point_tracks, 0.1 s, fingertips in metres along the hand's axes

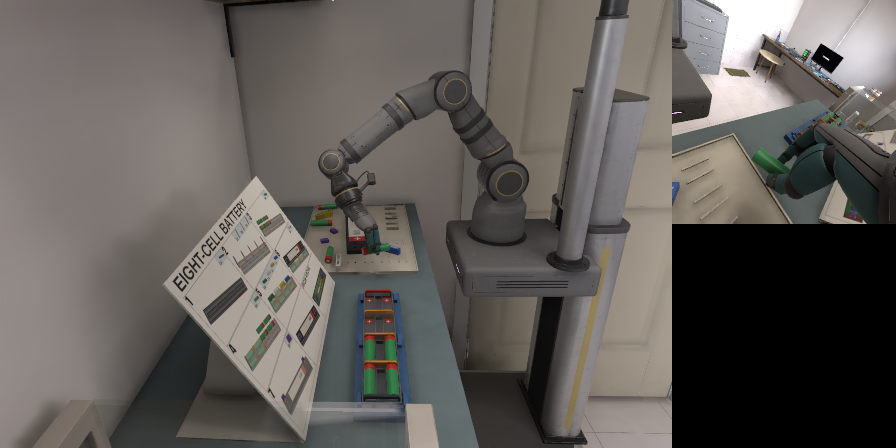R 90 56 1000, 29 84 45, 27 38 -88, 6, tips 13 26 104, 13 52 105, 5 36 55. Base. Camera 1389, -6 -91 -41
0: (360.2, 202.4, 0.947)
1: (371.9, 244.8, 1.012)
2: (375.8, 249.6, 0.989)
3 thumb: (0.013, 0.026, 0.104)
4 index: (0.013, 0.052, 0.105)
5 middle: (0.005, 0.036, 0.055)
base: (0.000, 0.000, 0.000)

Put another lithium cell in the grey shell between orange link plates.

0: (358.8, 200.8, 0.927)
1: (372.7, 245.6, 0.985)
2: (374.2, 249.6, 0.967)
3 thumb: (0.014, 0.033, 0.103)
4 index: (0.014, 0.046, 0.103)
5 middle: (0.005, 0.036, 0.056)
